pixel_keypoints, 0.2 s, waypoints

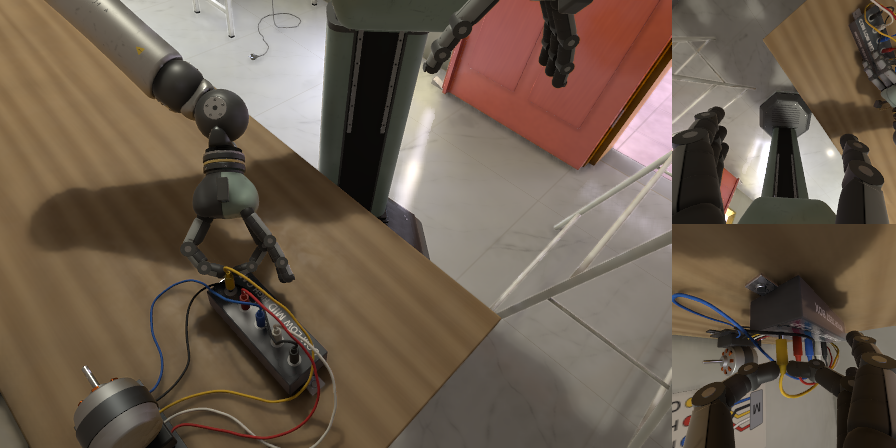R -150 74 639, 7 99 -9, 99 -5 16, 6, tips 0 -14 130, 23 77 146, 0 10 131, -23 81 144. L 190 -192 537, -7 62 78, -100 1 -10, 126, tips 0 76 145, 23 -74 147, 0 -74 147, -23 -74 147. Base. Camera 634, 7 -62 -78

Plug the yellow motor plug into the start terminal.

R390454504387579504401578503t500509495i500499500m500487493r500501499 L700116500598255500716260500 B500500500
